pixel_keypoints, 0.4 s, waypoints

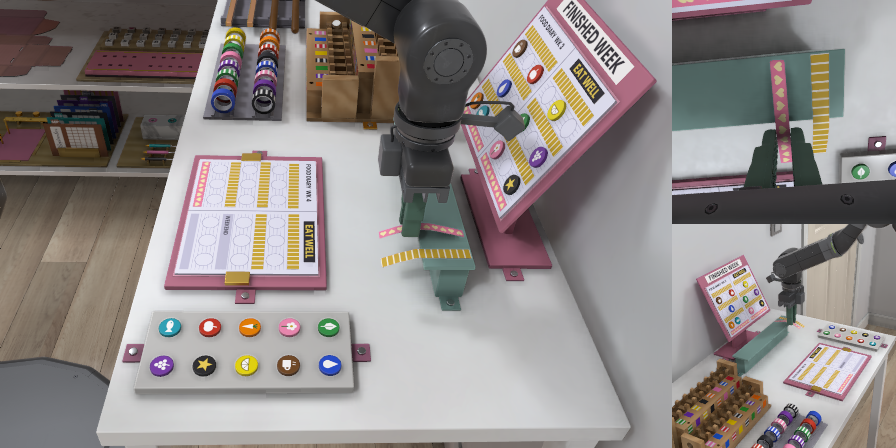R 89 -4 730, -5 75 66, 3 66 -75, 12. Camera 564, 5 -75 -66

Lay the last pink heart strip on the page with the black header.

R563342488552461487549483492
